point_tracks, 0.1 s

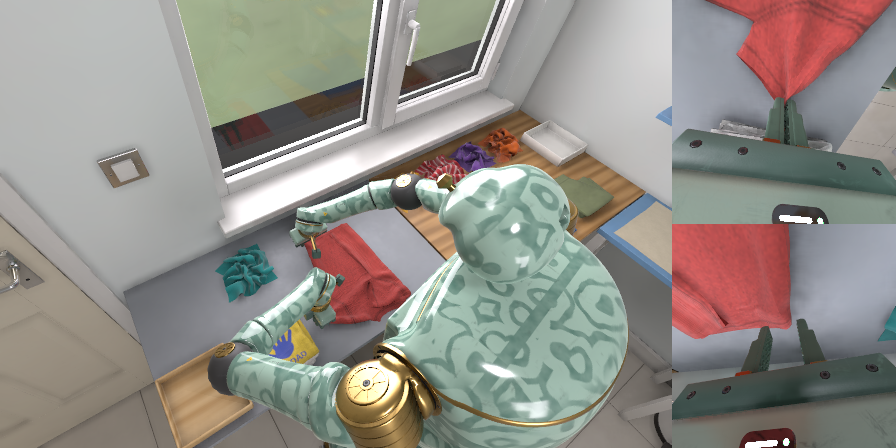R -97 55 1221, -11 32 94, -86 44 -25, 33. L -54 282 1063, -5 61 79, 55 67 -49, 3. Base. Camera 1049, 5 -61 -79
0: (307.7, 228.3, 1.108)
1: (313.3, 235.7, 1.228)
2: (299.5, 242.8, 1.215)
10: (317.0, 300.7, 0.969)
11: (318.6, 322.0, 1.057)
12: (314.5, 315.8, 1.069)
base: (0.000, 0.000, 0.000)

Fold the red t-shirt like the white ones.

0: (308.8, 231.8, 1.121)
1: (313.8, 239.0, 1.240)
2: (300.2, 246.1, 1.226)
10: (317.0, 300.7, 0.969)
11: (318.8, 322.3, 1.057)
12: (314.3, 315.4, 1.069)
